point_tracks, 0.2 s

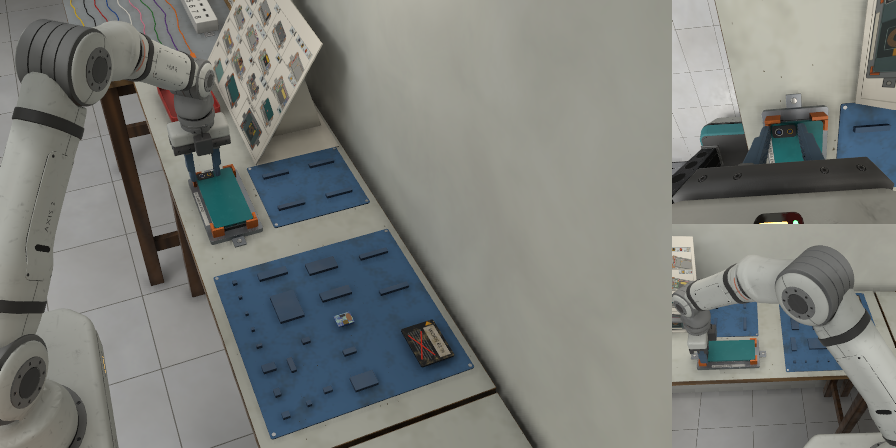R -266 -106 1401, -2 71 71, 93 -25 28, 38. Camera 965, 2 -70 -71
0: (196.5, 122.8, 1.316)
1: (189.4, 174.0, 1.393)
2: (217.5, 167.4, 1.409)

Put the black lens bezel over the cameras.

0: (196.0, 119.9, 1.311)
1: (198.3, 169.3, 1.393)
2: (208.1, 167.0, 1.399)
